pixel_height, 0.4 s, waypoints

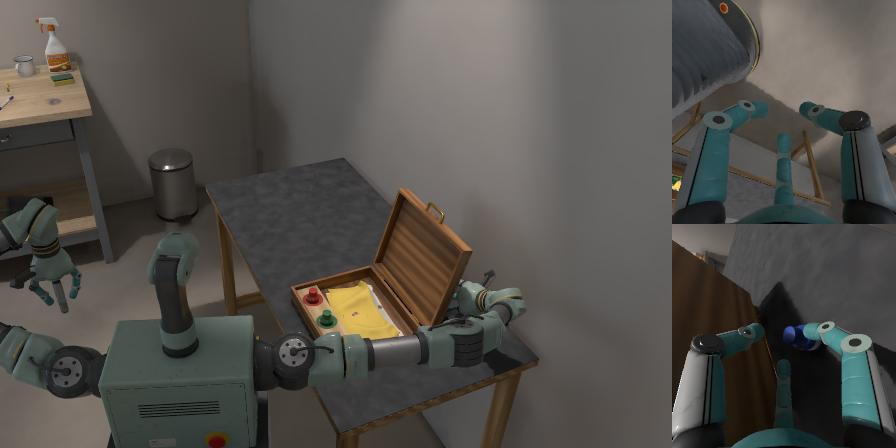R 345 1137 1318, -50 50 71, 29 87 -40, 52, tips 0 -34 147, 30 17 147, -30 17 147. L -640 998 1107, 0 100 -1, -100 0 0, 42, tips 0 29 147, 25 -15 147, -25 -14 147. Base. Camera 1217, 1 56 83, 100 -3 0

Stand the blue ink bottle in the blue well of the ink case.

R439293066500500500499t500500500i500500500m500500500 L061300219500500500500t500500500i500500500m501500500 B500500500
